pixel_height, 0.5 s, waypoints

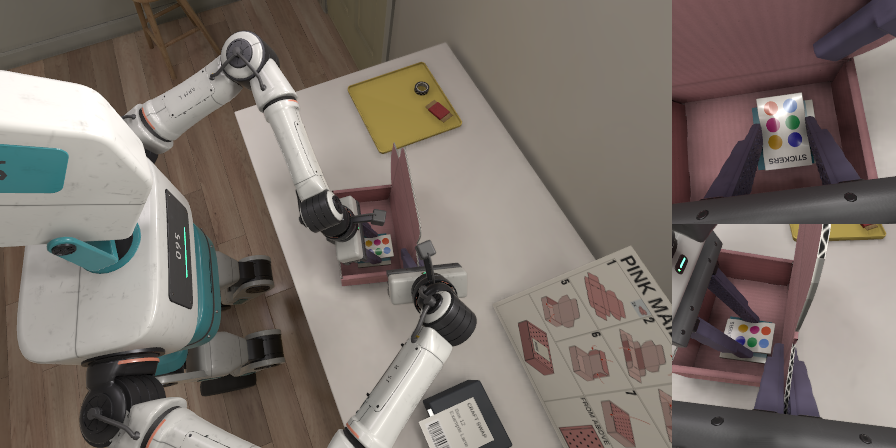R 123 754 235, -6 79 61, 99 0 10, 2. L 56 834 279, 40 91 5, 10 1 -99, 52. Base. Camera 863, -4 93 38, 100 4 0

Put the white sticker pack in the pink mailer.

R407254108500500500498 L372247025500500500523 B500500500
